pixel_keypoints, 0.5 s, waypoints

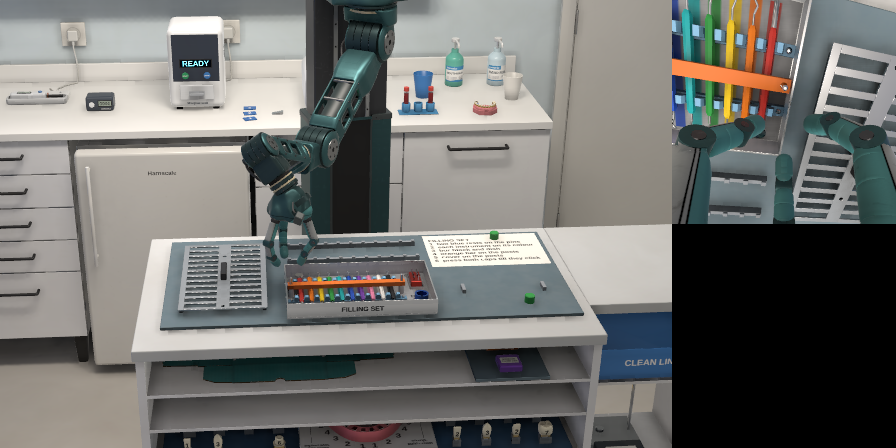R -106 72 2404, -5 94 33, -96 -13 23, 44, tips 0 -30 153, 26 15 153, -26 15 153. Base. Camera 1139, 0 -91 -41

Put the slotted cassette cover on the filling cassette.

R405458515417538513385533509t500500500i500500500m500500500 B500500500
